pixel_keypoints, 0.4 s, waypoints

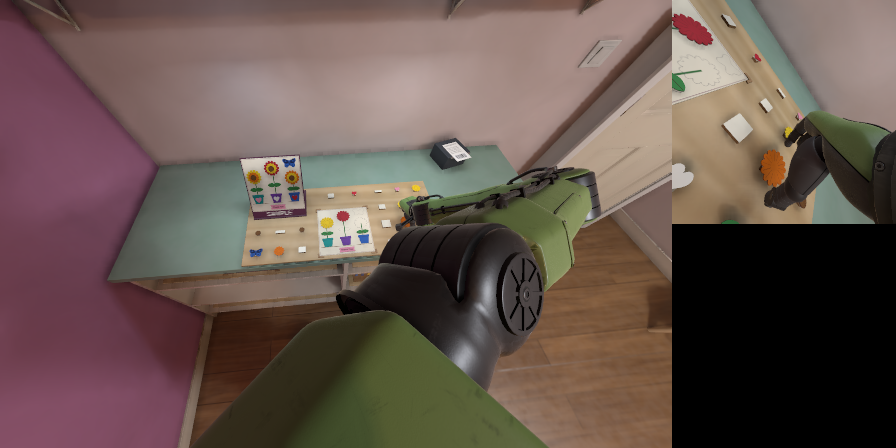R 277 -21 861, 30 47 83, -22 -82 53, 49, tips 15 3 125, 15 91 126, 6 44 74, -10 40 66. Base. Head -46 57. Camera 756, 0 -54 -84

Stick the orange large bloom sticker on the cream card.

R570467509573501512567484504t500507500i500493500m500500500r500500500 B500500500
